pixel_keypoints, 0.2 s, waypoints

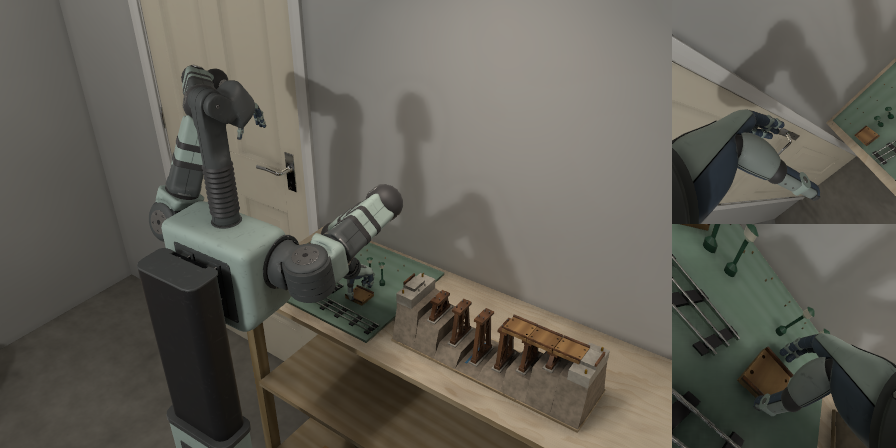R 70 195 1991, 6 85 53, 64 -44 63, 64, tips 13 1 104, 20 78 106, 5 78 105, -8 34 55. L -246 -273 1974, 6 85 52, -60 45 -66, 81, tips 13 10 103, 18 -89 104, 3 -89 105, -11 -90 102. Base. Camera 2092, -6 -85 -52

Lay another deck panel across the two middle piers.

R521551502515611504530592501t500506500i500497500m500495500r500500500 L410301500403368500427350500 B500499500
